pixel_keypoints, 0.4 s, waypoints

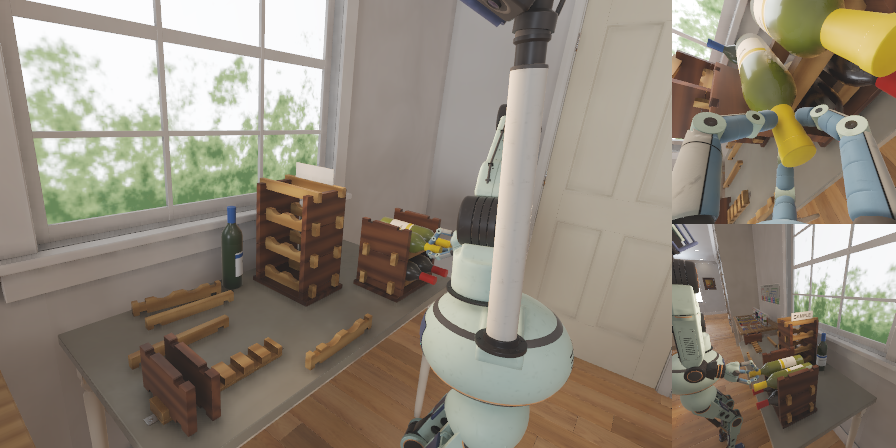R 336 81 1320, -72 12 68, 21 98 5, 23, tips 0 -15 140, 16 12 145, -19 13 146. Base. Camera 663, 7 -95 -30

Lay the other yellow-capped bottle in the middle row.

R625527503592526503594538502t499505501i475482479m530482476 B500499500
